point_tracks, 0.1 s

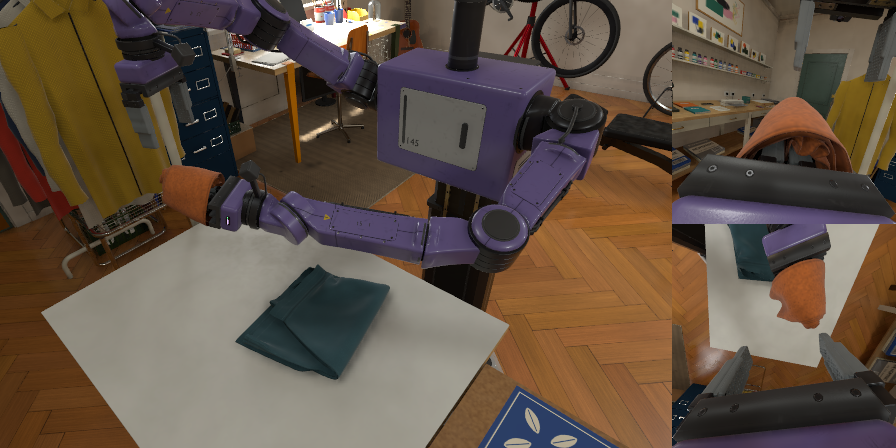R -295 -169 734, 5 79 61, -31 59 -74, 94. L -275 -59 739, -97 -24 5, 18 -59 79, 8. Base. Camera 1567, -5 -80 -60
0: (144.7, 56.1, 0.661)
1: (185.9, 114.0, 0.776)
2: (146.4, 141.2, 0.691)
10: (244.4, 205.5, 0.733)
11: (183.0, 185.4, 0.750)
12: (175.3, 193.8, 0.727)
base: (0.000, 0.000, 0.000)

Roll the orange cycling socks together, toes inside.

0: (152.5, 66.3, 0.639)
1: (191.7, 124.7, 0.754)
2: (155.7, 154.1, 0.667)
10: (244.5, 205.6, 0.732)
11: (182.0, 186.7, 0.746)
12: (176.6, 192.7, 0.730)
